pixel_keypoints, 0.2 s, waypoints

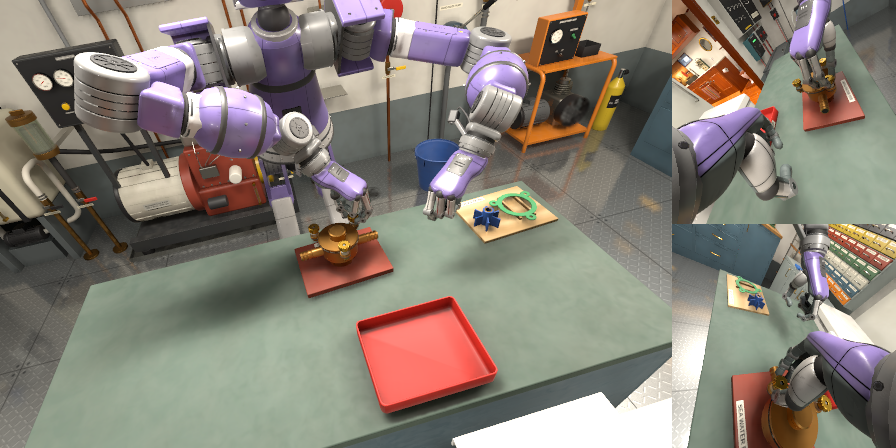R 36 -20 764, 11 74 66, 92 18 -35, 19, tips 16 30 124, 25 65 126, 6 63 125, -11 43 56. L 225 -21 718, 11 74 66, 75 -50 43, 16, tips 17 -25 106, 17 -68 107, 6 -44 75, -10 -40 66. Base. Camera 607, -12 -74 -66

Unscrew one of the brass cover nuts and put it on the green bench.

R510417501509479510522491492t500496500i500503500m500504500r500500500 L611411500611477502599491498t500500500i500500500m500500500r500500501 B500500500
